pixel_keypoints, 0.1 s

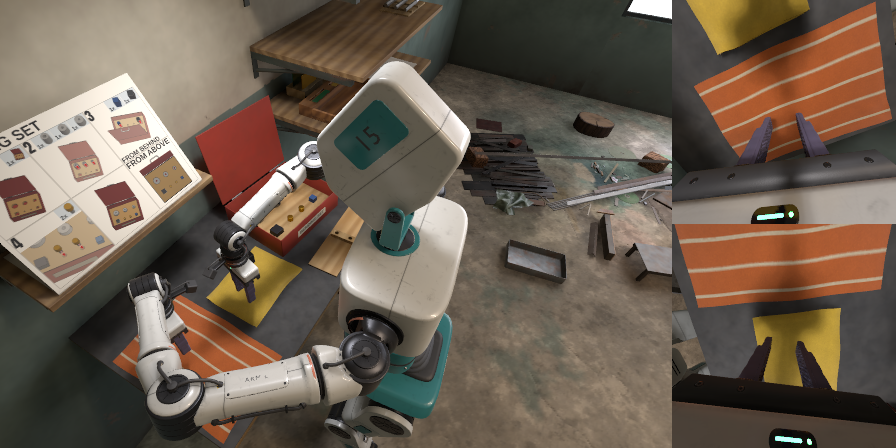R -270 204 1107, -3 68 74, -72 -52 45, 45. L -420 318 998, -3 68 73, 72 52 -45, 45. Base. Camera 1039, 3 -68 -74

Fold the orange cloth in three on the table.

R403566499416611499403590499 L331643499351688499338664499 B504500556
